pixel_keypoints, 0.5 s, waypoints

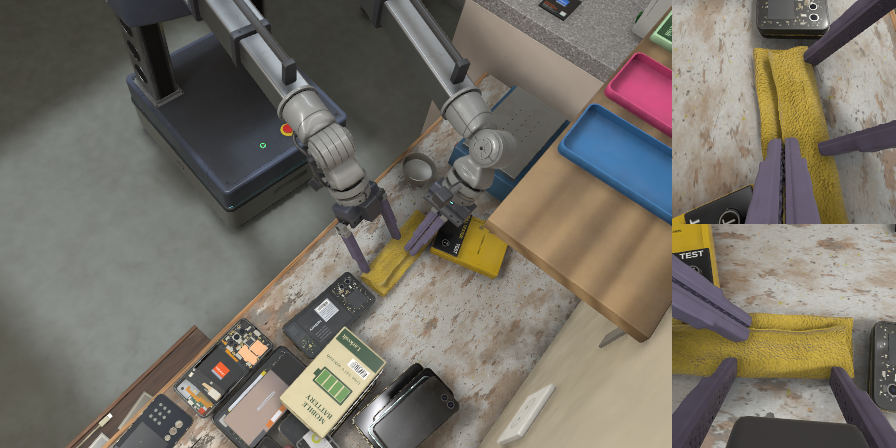R 80 47 1072, 37 71 60, -65 66 -37, 80. L 143 43 1080, -48 69 54, -73 -66 19, 2. Camera 1740, 7 -46 -88

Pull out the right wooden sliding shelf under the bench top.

R521465501559511501524564500 L613464497569528494585546490
